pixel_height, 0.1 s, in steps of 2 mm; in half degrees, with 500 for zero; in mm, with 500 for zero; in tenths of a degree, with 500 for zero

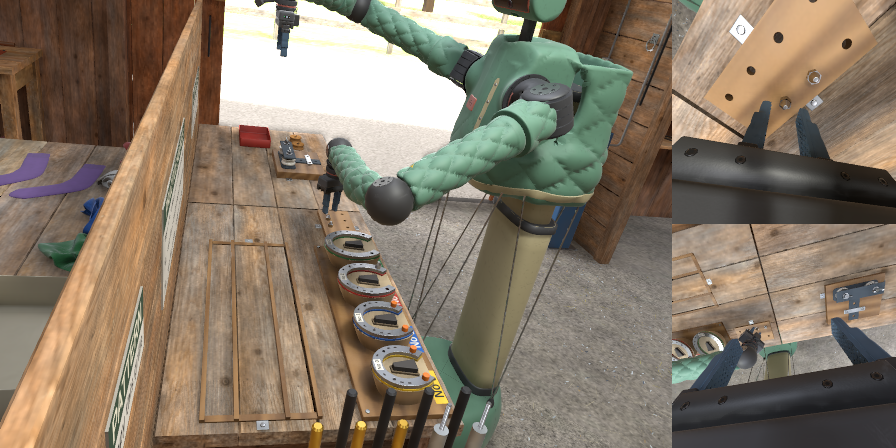R -134 294 1809, 0 100 0, -20 0 98, 110. L 95 765 1656, 0 100 0, -75 0 -66, 32. Base. Camera 1664, 7 44 89, 99 -15 0

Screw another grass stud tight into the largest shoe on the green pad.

R281048685 L329208448500498500500 B500500500
